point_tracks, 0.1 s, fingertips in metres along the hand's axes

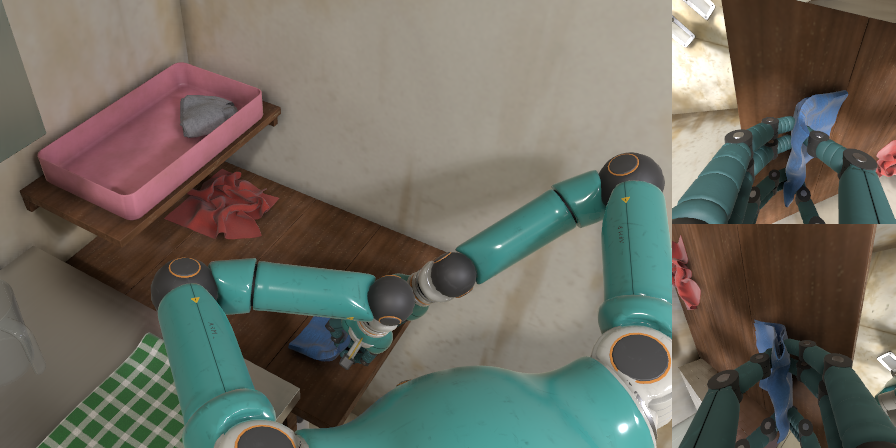R 62 165 1260, -54 36 76, 67 74 13, 1, tips 0 -13 147, 12 6 147, -12 4 147. L 25 223 1198, -24 47 85, -80 -59 10, 1, tips 0 22 145, 12 4 144, -12 5 144. Base. Camera 1848, 2 -73 -68
0: (408.0, 293.6, 1.168)
1: (364.3, 307.5, 1.258)
2: (371.7, 315.5, 1.261)
3 thumb: (0.000, -0.013, 0.147)
4 index: (0.012, 0.006, 0.147)
5 middle: (-0.012, 0.004, 0.147)
10: (368.0, 325.6, 1.096)
11: (344.4, 345.2, 1.199)
12: (353.7, 352.3, 1.197)
13 thumb: (0.000, 0.022, 0.145)
14 index: (0.012, 0.004, 0.144)
15 middle: (-0.012, 0.005, 0.144)
base: (0.000, 0.000, 0.000)

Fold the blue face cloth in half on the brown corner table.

0: (415.0, 298.1, 1.167)
1: (370.9, 311.9, 1.257)
2: (378.0, 319.6, 1.259)
3 thumb: (0.000, 0.007, 0.138)
4 index: (0.012, -0.007, 0.141)
5 middle: (-0.012, -0.011, 0.141)
10: (375.0, 330.8, 1.095)
11: (351.0, 350.2, 1.198)
12: (360.1, 357.0, 1.196)
13 thumb: (0.000, 0.011, 0.141)
14 index: (0.012, 0.010, 0.141)
15 middle: (-0.012, 0.011, 0.141)
